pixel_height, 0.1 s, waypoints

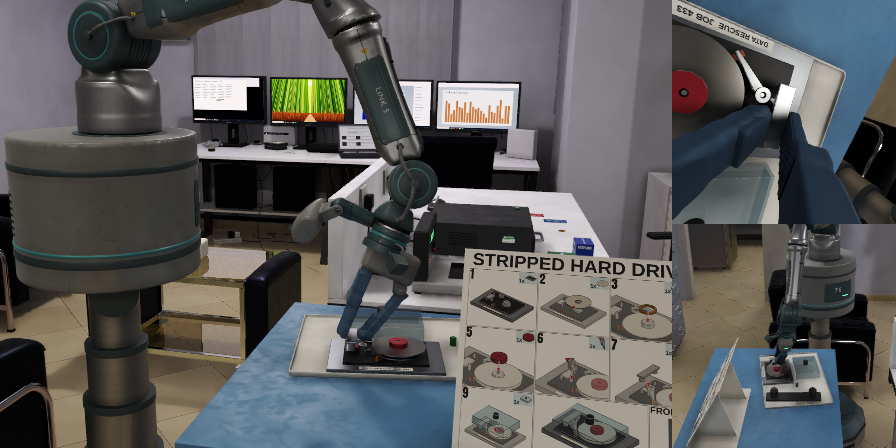R 23 404 1039, -39 91 -16, -92 -38 6, 14. Base. Camera 450, 0 22 98, 100 -1 0

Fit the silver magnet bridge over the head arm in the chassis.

R348331044500500500494 B500500500
